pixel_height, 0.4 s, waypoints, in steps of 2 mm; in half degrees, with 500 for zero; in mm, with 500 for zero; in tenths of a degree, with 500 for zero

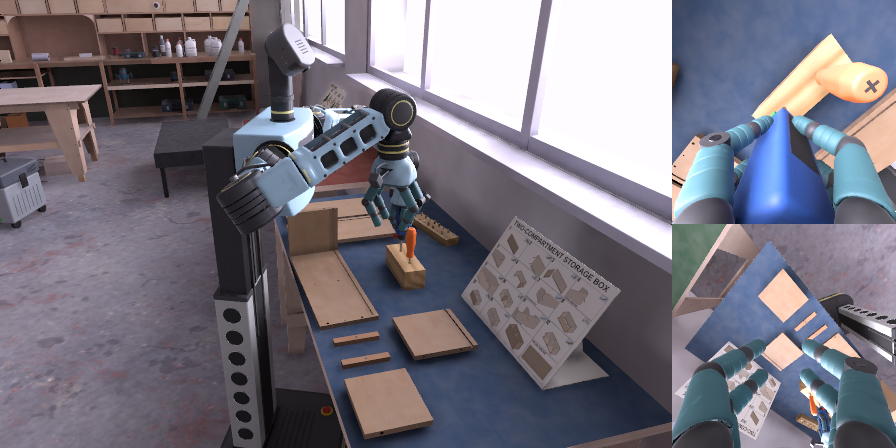R 113 415 892, 6 100 3, -87 4 48, 36, tips 19 -26 131, 19 26 131, -19 26 131, -19 -26 131. L 218 713 1489, 0 100 0, -54 0 -84, 17, tips 19 15 129, 19 -18 130, -19 -18 130, -19 16 130. Base. Camera 1735, 0 43 90, 100 1 0

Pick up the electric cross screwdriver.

R392218660500500500499i500500500m500500500r500500500 L404201550499493500485t498462472i500552445m500552445r500449445 B500500500
